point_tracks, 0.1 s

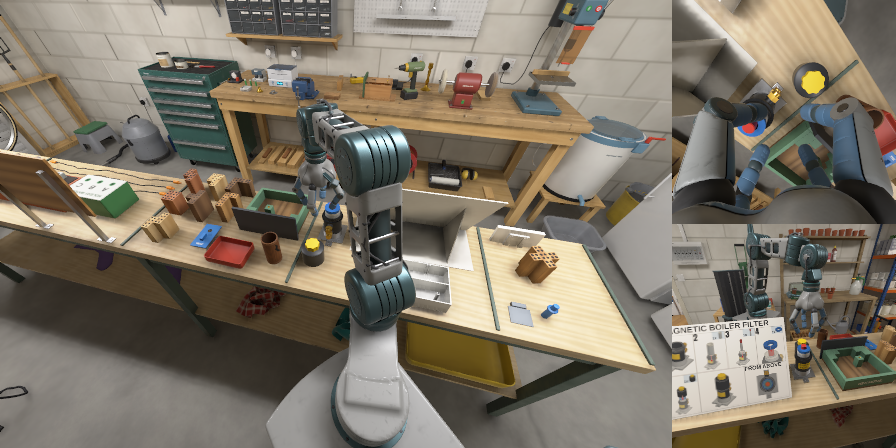R -55 -67 806, 0 70 71, -97 -16 16, 66, tips 0 -42 157, 42 0 157, 0 43 157, -43 0 157. Base. Camera 712, 0 -71 -71
0: (315.7, 169.8, 0.721)
1: (330.9, 203.9, 0.800)
2: (304.8, 200.0, 0.813)
3: (0.000, -0.042, 0.157)
4: (0.042, 0.000, 0.157)
5: (0.000, 0.043, 0.157)
6: (-0.043, 0.000, 0.157)
base: (0.000, 0.000, 0.000)

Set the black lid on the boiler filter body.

0: (313.6, 172.7, 0.711)
1: (329.7, 205.6, 0.794)
2: (302.2, 204.5, 0.798)
3: (0.000, -0.043, 0.157)
